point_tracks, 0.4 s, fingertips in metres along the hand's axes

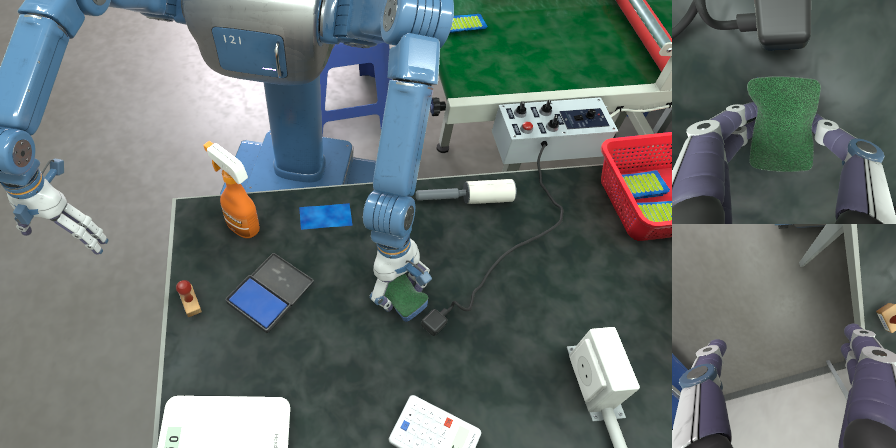R -508 22 1067, 0 58 82, 98 17 -12, 126, tips 0 -75 146, 12 74 147, -12 74 147. L 128 139 1134, 16 67 72, -79 53 -31, 48, tips 0 34 145, 12 -31 147, -12 -31 147. Camera 1776, 0 -58 -82
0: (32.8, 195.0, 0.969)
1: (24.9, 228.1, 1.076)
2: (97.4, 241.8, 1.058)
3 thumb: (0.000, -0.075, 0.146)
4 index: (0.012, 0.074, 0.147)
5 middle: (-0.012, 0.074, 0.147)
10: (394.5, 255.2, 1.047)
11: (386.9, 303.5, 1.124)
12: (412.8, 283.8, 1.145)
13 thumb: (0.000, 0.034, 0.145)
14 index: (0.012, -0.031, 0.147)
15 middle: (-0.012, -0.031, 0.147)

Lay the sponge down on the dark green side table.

0: (32.9, 195.6, 0.969)
1: (24.9, 228.6, 1.076)
2: (97.4, 242.3, 1.058)
10: (389.2, 259.3, 1.046)
11: (384.4, 305.4, 1.124)
12: (404.7, 290.1, 1.141)
13 thumb: (0.000, 0.032, 0.144)
14 index: (0.012, -0.024, 0.146)
15 middle: (-0.012, -0.024, 0.146)
